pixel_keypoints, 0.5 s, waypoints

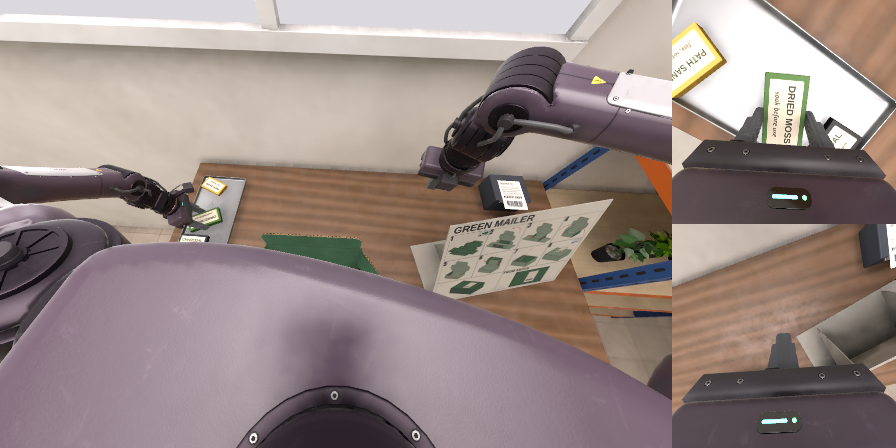R 238 -98 548, 7 19 98, 96 26 -11, 0. L -473 -17 796, 24 31 92, 40 84 -38, 58. Base. Camera 1558, 0 -41 -91

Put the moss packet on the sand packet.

R617404501589436501600440499 L336472497369503501365479495 B500500500
